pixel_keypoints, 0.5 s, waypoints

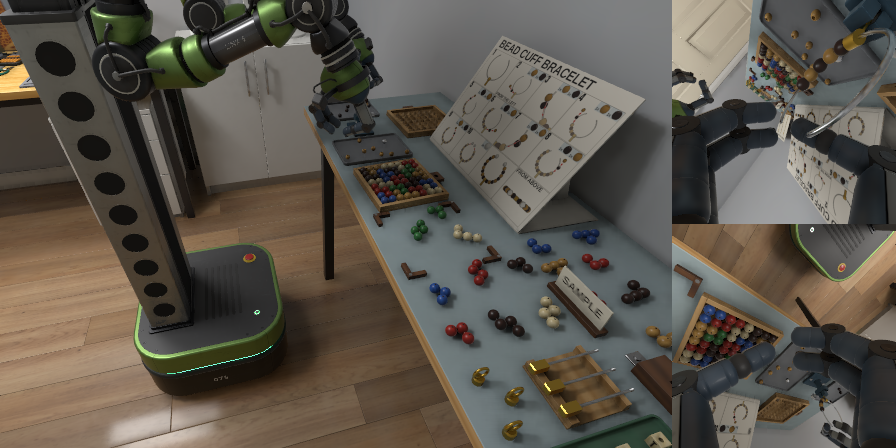R 8 -182 769, -7 59 81, -86 -45 25, 13, tips 0 -16 129, 12 14 130, -12 14 130. L 85 -366 1028, 17 92 -34, 72 13 69, 10, tips 0 14 129, 12 -15 132, -12 -12 130. Base. Camera 1308, 0 -77 -63

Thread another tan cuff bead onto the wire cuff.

R508282500511368499495357501t500500500i500500500m500500500 L521232501534288505525281499t500500500i500500499m500497501 B500500500
